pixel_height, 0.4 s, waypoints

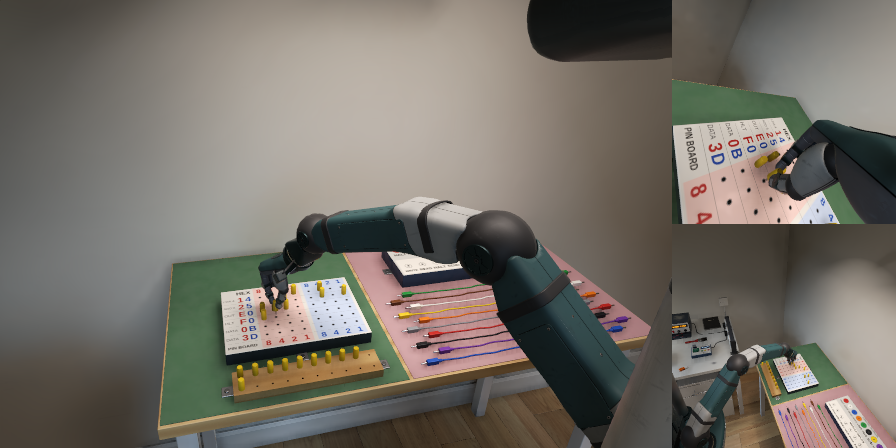R -115 617 836, 0 100 0, -71 0 71, 0, tips 15 37 124, 16 58 125, 6 45 63. Camera 692, 1 45 89, 100 -3 0

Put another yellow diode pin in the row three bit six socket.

R275302070t502514495i503486495m500499501
